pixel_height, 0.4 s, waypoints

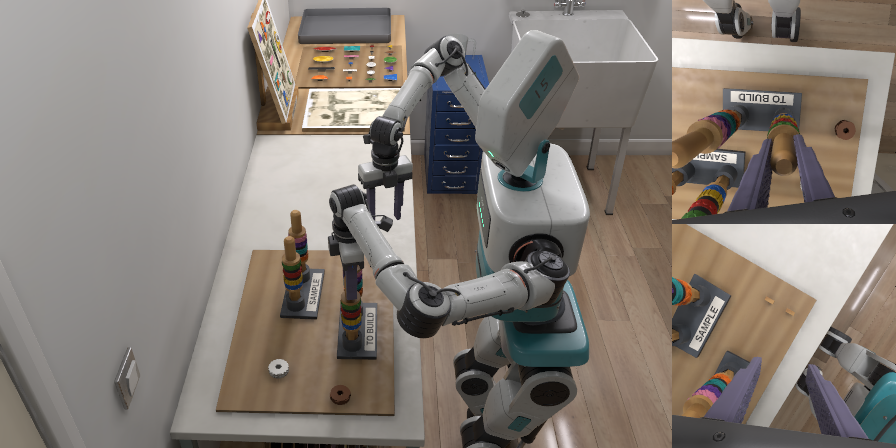R 86 1098 1415, 0 100 0, 95 0 30, 59. L -8 1120 1168, 0 100 0, 15 0 -99, 27. Base. Camera 1335, -2 62 78, 100 4 0

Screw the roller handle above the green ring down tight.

R384216237 L349288215500600500473 B500500500
